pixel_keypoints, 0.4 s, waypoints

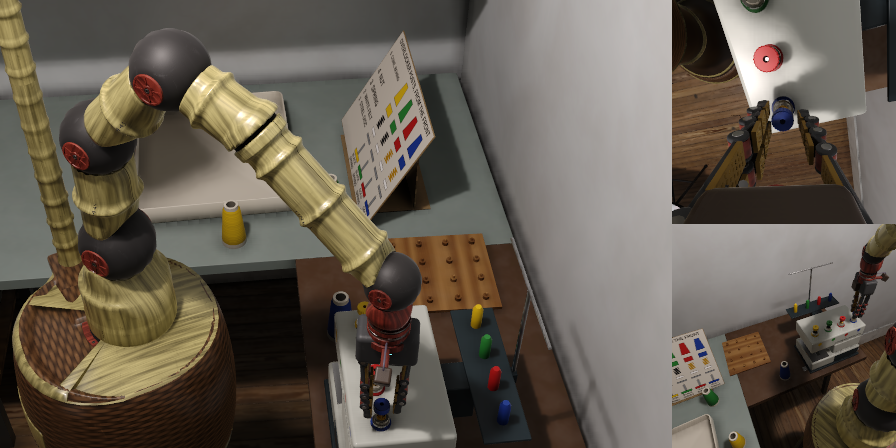R 75 280 1521, -1 72 69, 100 7 -6, 32. Base. Camera 1521, 0 -73 -69

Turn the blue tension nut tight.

R547691500533776490556747510 B500500500
